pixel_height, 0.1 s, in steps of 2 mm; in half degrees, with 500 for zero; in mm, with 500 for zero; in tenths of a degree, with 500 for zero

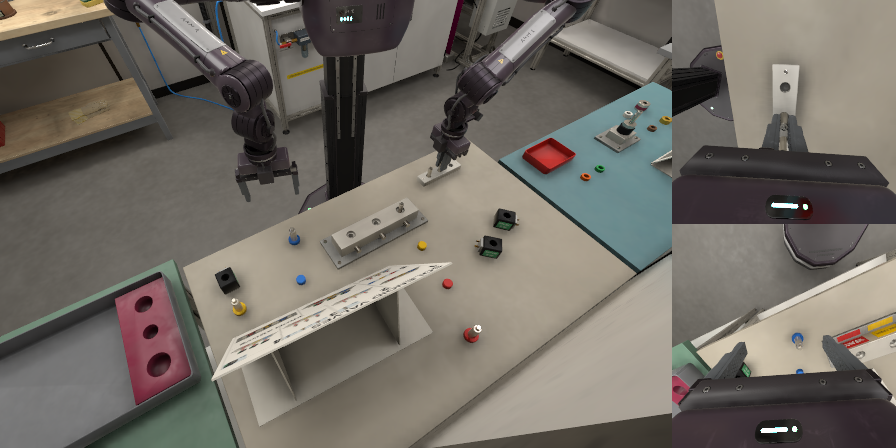R -171 617 542, 0 100 0, 98 0 18, 110. L 313 727 743, 0 100 1, 46 1 -89, 10. Base. Camera 1620, -2 81 58, 100 2 0

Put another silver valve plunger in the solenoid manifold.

R271191502 L441163449500500500490 B500500500
